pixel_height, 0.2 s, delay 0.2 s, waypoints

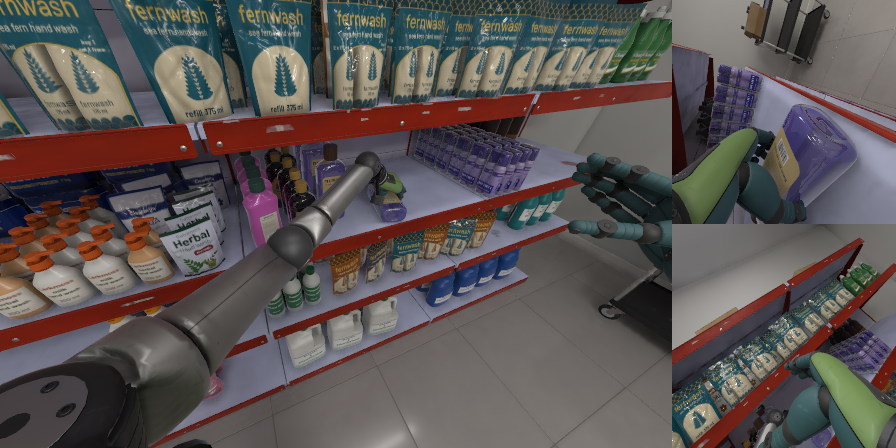R 318 143 250, -81 -8 58, 57 -35 74, 96, tips 15 -12 123, 21 106 124, 4 106 125, -13 107 122, -28 104 102. L 177 431 709, -9 86 51, -99 0 -17, 79, tips 15 -2 125, 21 -96 125, 4 -96 125, -13 -95 122, -28 -93 108. Camera 465, 0 61 79, 100 0 0

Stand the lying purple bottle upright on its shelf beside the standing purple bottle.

R588192322 L384195052500499500486t503452491i499526500m501516499r500508500l500500500
